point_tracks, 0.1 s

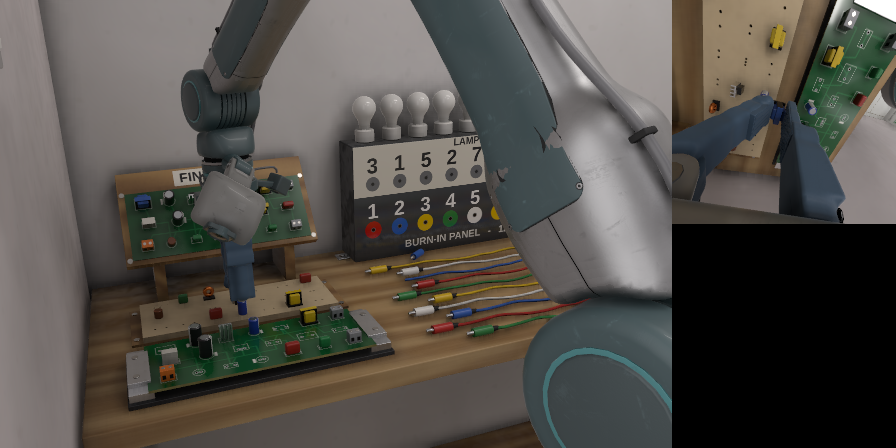R -125 86 818, 6 96 26, 32 23 -92, 15. Base. Camera 398, -3 -95 -32
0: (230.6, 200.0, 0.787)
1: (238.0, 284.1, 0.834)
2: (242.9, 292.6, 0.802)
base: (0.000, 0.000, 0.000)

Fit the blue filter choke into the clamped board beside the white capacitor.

0: (200.7, 207.2, 0.757)
1: (210.0, 294.8, 0.801)
2: (213.2, 302.5, 0.774)
